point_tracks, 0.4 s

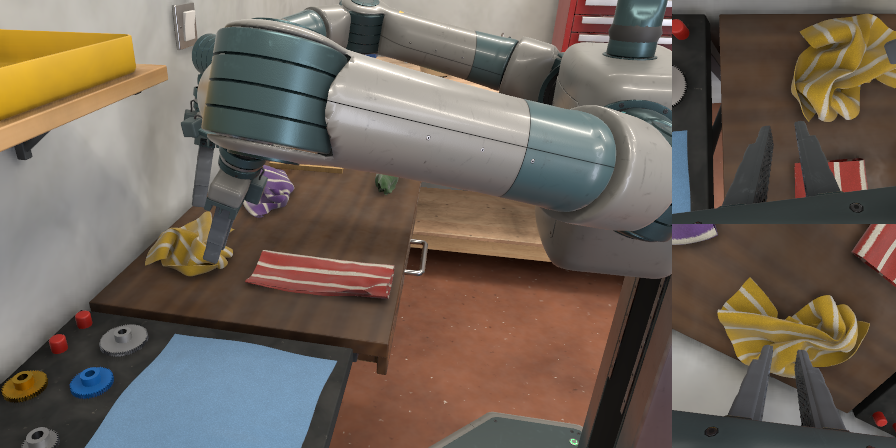R -258 -52 1036, -22 90 37, 21 41 -89, 26. L -200 40 907, -34 75 57, 13 -56 82, 26. Base. Camera 1333, 1 -89 -45
0: (207.0, 134.5, 0.991)
1: (198.7, 191.2, 1.056)
2: (198.4, 200.1, 1.015)
10: (231.1, 190.2, 0.838)
11: (218.7, 238.8, 0.925)
12: (210.0, 255.4, 0.888)
base: (0.000, 0.000, 0.000)

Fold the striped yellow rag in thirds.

0: (183.4, 156.8, 0.964)
1: (173.5, 213.2, 1.027)
2: (174.3, 223.6, 0.988)
10: (238.9, 195.6, 0.859)
11: (221.3, 240.2, 0.946)
12: (213.5, 256.9, 0.909)
